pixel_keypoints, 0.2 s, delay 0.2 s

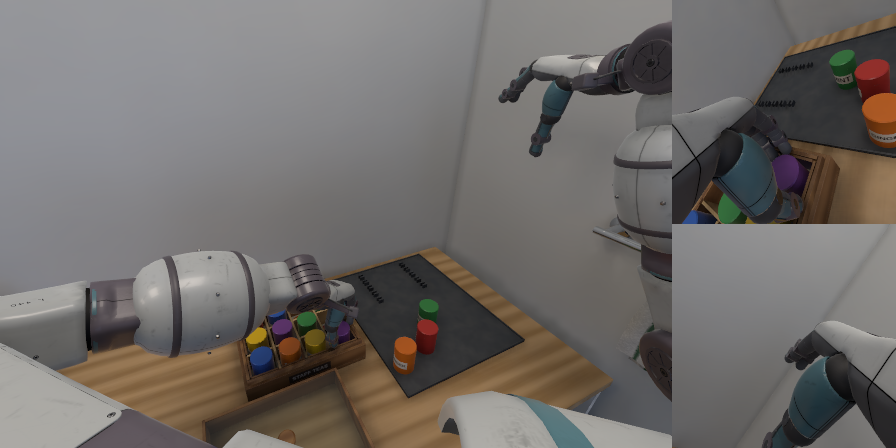R 374 -208 620, -4 45 89, -12 -89 44, 119, tips 21 -14 152, 30 130 154, 6 130 155. L 9 251 751, 3 87 48, -37 46 -81, 56, tips 21 -19 153, 34 -95 155, 9 -95 155. Base. Camera 663, -3 -88 -48

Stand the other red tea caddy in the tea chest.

Rt500500500i500500500m500500500 L506579480500658477514622485t500500500i500499500m500500500 B500500500
